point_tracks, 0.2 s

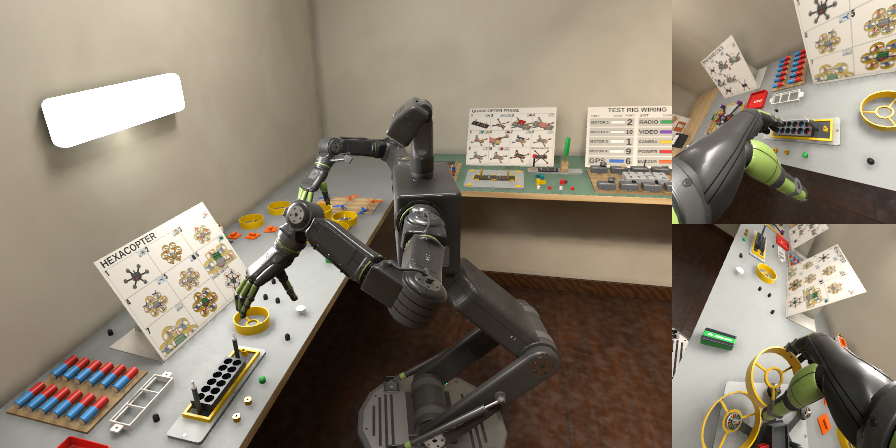R -66 -56 1712, 8 91 40, -68 34 -65, 93, tips 15 -8 124, 21 101 126, 4 99 126, -12 95 121, -28 96 107. L -153 176 1096, 8 91 40, 96 -18 22, 96, tips 15 12 123, 21 -106 124, 4 -106 125, -13 -107 122, -28 -104 102. Base. Camera 1590, -8 -92 -39
0: (313.2, 174.8, 1.665)
1: (327.3, 202.3, 1.749)
2: (305.0, 212.4, 1.675)
3: (0.015, -0.008, 0.124)
4: (0.021, 0.101, 0.126)
5: (0.004, 0.099, 0.126)
6: (-0.012, 0.095, 0.121)
7: (-0.028, 0.096, 0.107)
10: (259.6, 253.8, 1.048)
11: (292.3, 295.3, 1.109)
12: (241.5, 306.6, 1.083)
13: (0.015, 0.012, 0.123)
14: (0.021, -0.106, 0.124)
15: (0.004, -0.106, 0.125)
16: (-0.013, -0.107, 0.122)
17: (-0.028, -0.104, 0.102)
base: (0.000, 0.000, 0.000)

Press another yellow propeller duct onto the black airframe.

0: (315.3, 170.2, 1.712)
1: (328.1, 197.8, 1.790)
2: (308.2, 206.0, 1.729)
3: (0.016, 0.020, 0.127)
4: (0.020, 0.086, 0.129)
5: (0.005, 0.086, 0.126)
10: (259.5, 253.9, 1.048)
11: (292.2, 295.4, 1.109)
12: (241.4, 306.7, 1.083)
